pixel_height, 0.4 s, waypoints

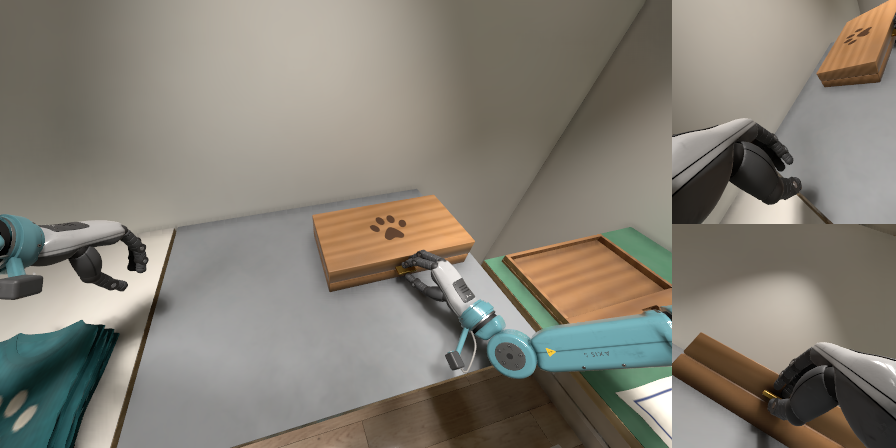R 164 469 341, -53 55 65, -14 -81 57, 13, tips 15 33 124, 21 62 126, 4 60 125. L -342 349 248, 0 100 0, -19 0 -98, 20, tips 15 -29 124, 21 -64 125, 4 -65 125. Base. Head -14 43. Camera 522, 0 69 73, 100 0 0

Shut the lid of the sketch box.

R407272045501500500503t500500500i500500500m500503501 L127273172500500500501t500500501i500500500m500500500 B500500500
